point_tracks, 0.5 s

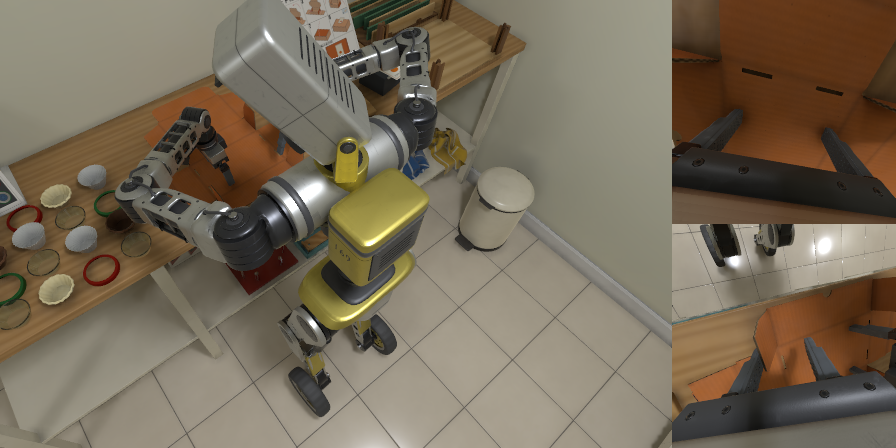R -137 -224 1265, -29 69 66, -72 30 -63, 56. L -347 -164 1286, 6 49 87, -64 -65 41, 110. Base. Camera 1007, 2 -55 -84
0: (297.9, 111.3, 1.186)
1: (298.4, 144.3, 1.289)
2: (278.2, 149.1, 1.242)
10: (205.9, 141.6, 1.182)
11: (207.6, 155.2, 1.313)
12: (230.5, 181.3, 1.259)
base: (0.000, 0.000, 0.000)

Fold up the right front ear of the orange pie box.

0: (280.6, 123.3, 1.176)
1: (281.2, 156.3, 1.277)
2: (260.3, 160.8, 1.228)
10: (207.1, 146.1, 1.196)
11: (208.8, 159.1, 1.327)
12: (231.6, 185.0, 1.273)
